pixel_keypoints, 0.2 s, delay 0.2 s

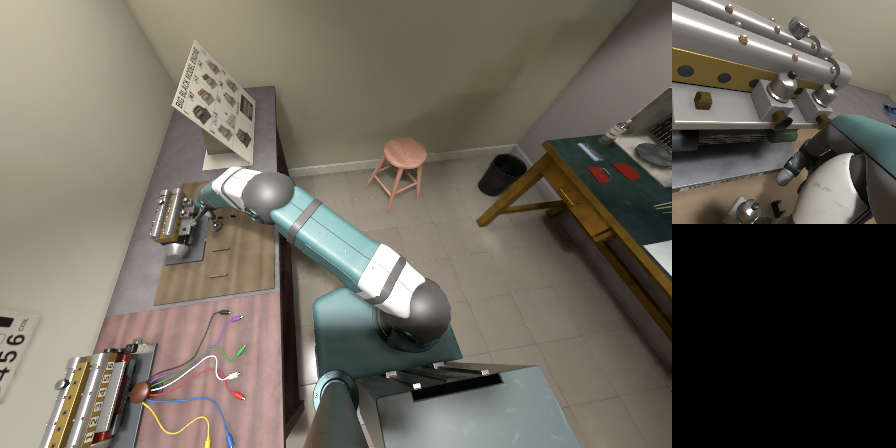R -476 -23 881, -7 57 82, -76 -56 33, 21, tips 15 22 124, 16 72 125, 6 44 74. Base. Head -9 60. Camera 1709, 0 -50 -87

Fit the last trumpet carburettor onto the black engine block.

R364464516381499513374488517t500500500i500500500m500500499 B500500500
